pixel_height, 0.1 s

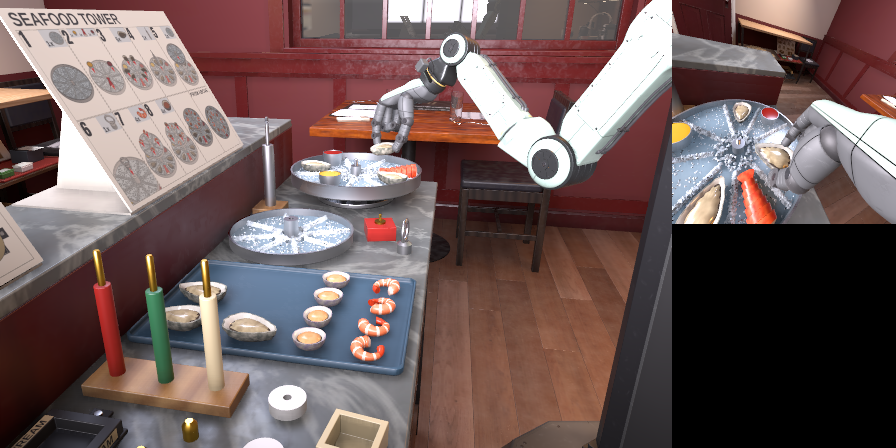R 123 281 1274, -25 95 -19, -64 -2 77, 27, tips 19 24 149, 20 86 150, 8 54 78, -13 51 69. Base. Camera 404, 0 36 93, 100 0 0

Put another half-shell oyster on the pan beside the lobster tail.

R390145107501502500485t501507499i500494499m500500501r500500500 B500500500
